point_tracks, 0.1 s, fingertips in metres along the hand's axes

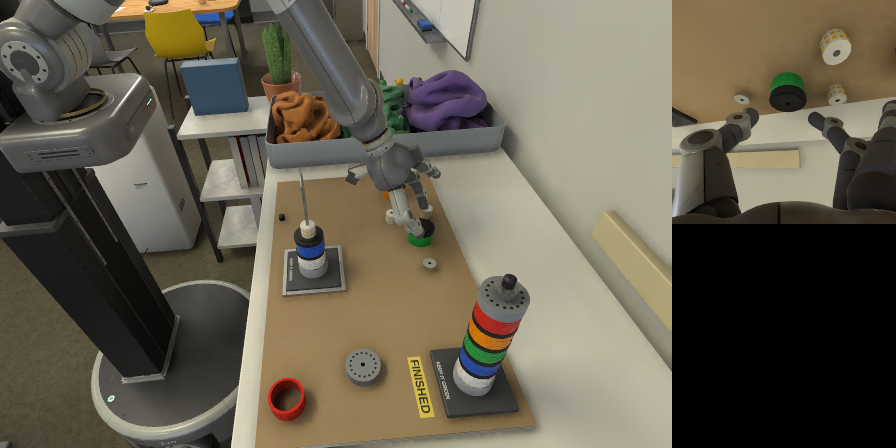R 179 -21 820, 52 73 45, 28 -64 71, 68, tips 0 -47 176, 30 124 157, 0 44 178, -30 125 157. Base. Camera 626, -5 -74 -67
0: (393.2, 169.0, 0.766)
1: (415.5, 226.4, 0.789)
2: (420.8, 200.8, 0.851)
3 thumb: (0.000, -0.047, 0.176)
4 index: (0.030, 0.124, 0.157)
5 middle: (0.000, 0.044, 0.178)
6 ring: (-0.030, 0.125, 0.157)
base: (0.000, 0.000, 0.000)

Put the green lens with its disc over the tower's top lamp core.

0: (394.6, 172.1, 0.774)
1: (417.0, 228.7, 0.797)
2: (422.0, 203.0, 0.859)
4 index: (0.030, 0.124, 0.158)
